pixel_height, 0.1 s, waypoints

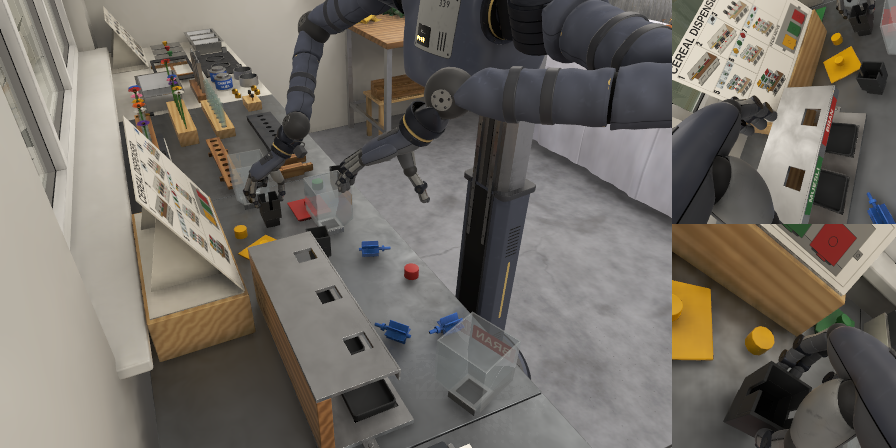R -225 739 1229, 0 100 0, -95 0 -32, 51, tips 15 11 124, 24 76 126, 7 78 125, -10 41 66, -21 39 59. L 65 465 784, 0 100 0, 89 0 -45, 96, tips 15 24 117, 21 -117 117, 4 -118 119, -12 -118 115, -28 -115 94. Base. Camera 819, -3 56 83, 100 5 0

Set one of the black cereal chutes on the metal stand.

R266195091500500500482t502518498i499494499m499492499r500500497l500500497 L385190354501500499500t500500500i500499500m500500500r500500500l500500500 B500500500
